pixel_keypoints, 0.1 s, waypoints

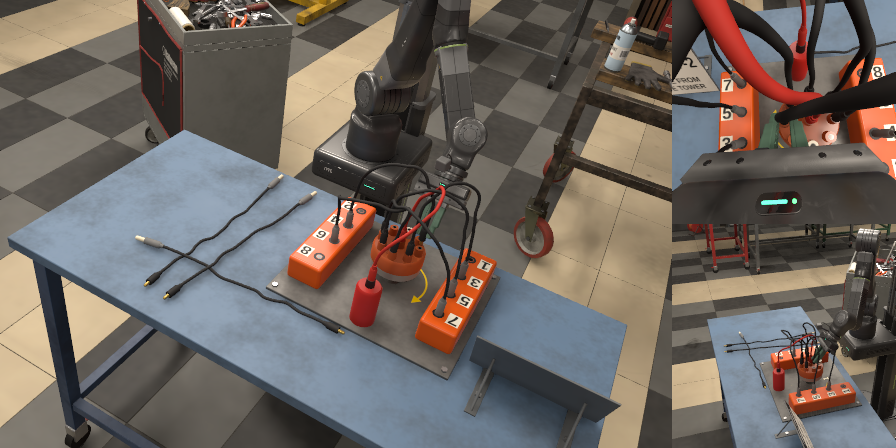R 194 16 1409, -39 92 9, -87 -40 29, 14. Base. Camera 1028, 14 -77 -62

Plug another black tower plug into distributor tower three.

R611434499593512501583507498 B500500500
